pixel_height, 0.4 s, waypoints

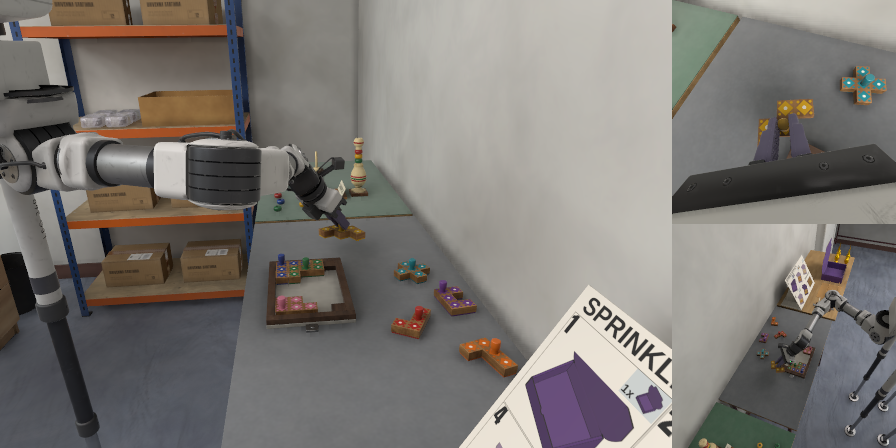R 7 401 1036, 48 76 43, 68 -1 -74, 15. Base. Camera 507, 0 36 93, 100 1 0

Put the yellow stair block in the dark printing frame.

R328231105499449501485 B500500500
